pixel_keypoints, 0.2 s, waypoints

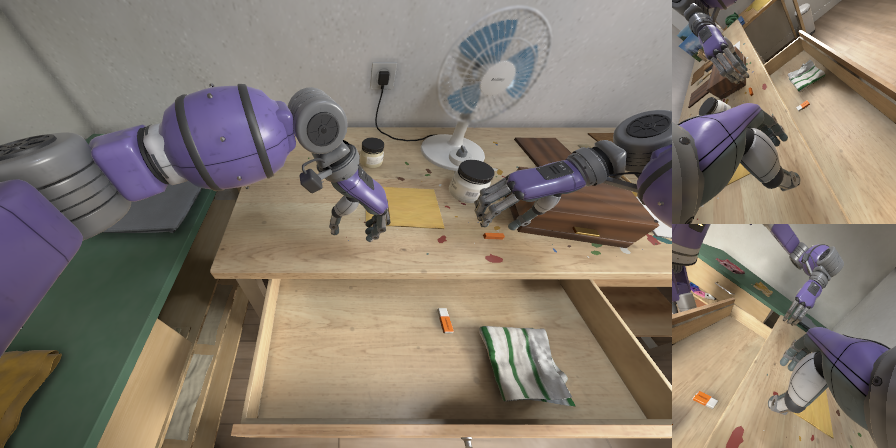R 325 -4 498, -22 65 73, -97 -16 -16, 51, tips 15 14 124, 21 80 125, 4 80 125, -13 80 122. L 33 15 482, -22 65 73, -98 -13 -18, 53, tips 15 -13 125, 21 -81 125, 4 -81 126, -13 -82 121. Base. Head 0 49. Camera 652, 0 -66 -75

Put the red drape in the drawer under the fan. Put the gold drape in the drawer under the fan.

R713424500678500501645491499t500500500i500500500m500500500r500500500 L537439500496506499535513501t500500500i500500500m500500500r500500500 B500500500
